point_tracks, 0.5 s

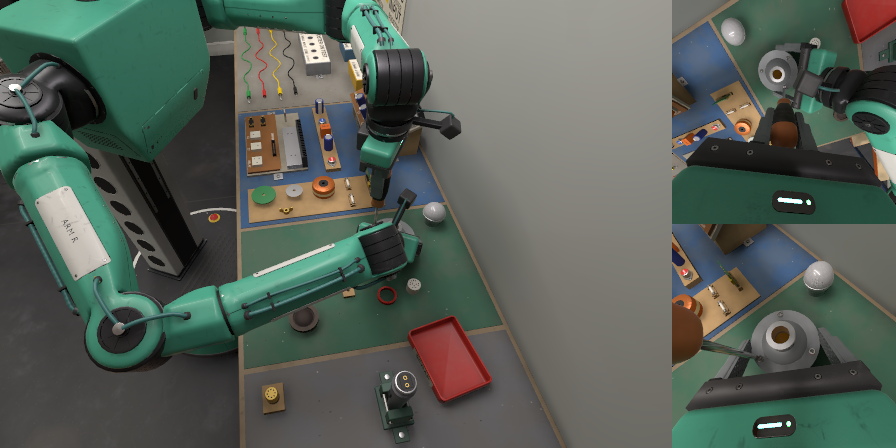R 118 26 801, 23 -7 97, 94 27 -20, 98. L 80 -71 674, 0 61 79, -41 72 -56, 29. Base. Camera 1497, 0 -62 -78
0: (384.9, 242.1, 0.685)
1: (364.1, 227.8, 0.813)
2: (417.7, 243.0, 0.789)
10: (386.9, 129.2, 0.579)
11: (374.7, 192.5, 0.660)
12: (384.0, 174.5, 0.687)
base: (0.000, 0.000, 0.000)

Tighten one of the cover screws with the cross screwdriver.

0: (385.1, 241.8, 0.685)
1: (366.5, 228.0, 0.813)
2: (415.5, 241.9, 0.791)
10: (386.9, 128.7, 0.579)
11: (383.8, 186.2, 0.669)
12: (375.6, 180.2, 0.678)
